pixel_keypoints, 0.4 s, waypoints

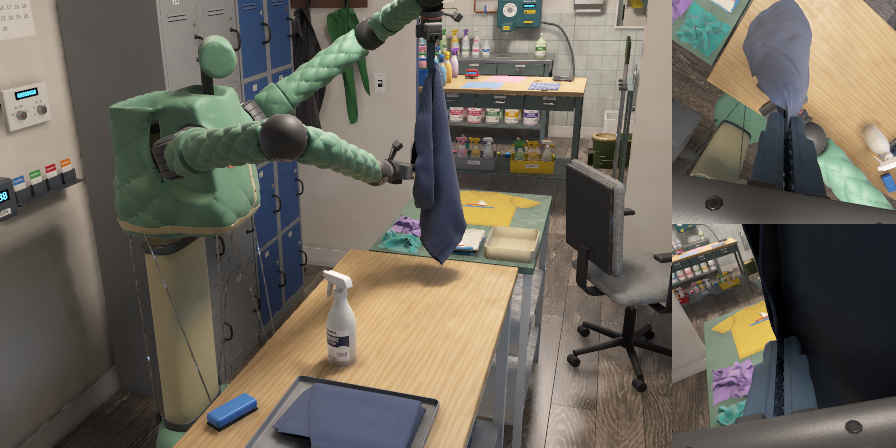R 251 -183 2304, 63 -12 77, 77 20 -60, 3. L 288 -489 2145, 3 94 35, 5 35 -94, 4. Base. Camera 1861, -3 -94 -35

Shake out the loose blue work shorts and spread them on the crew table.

R555418500573414498577416501 L594197499593259501592258497 B500500500
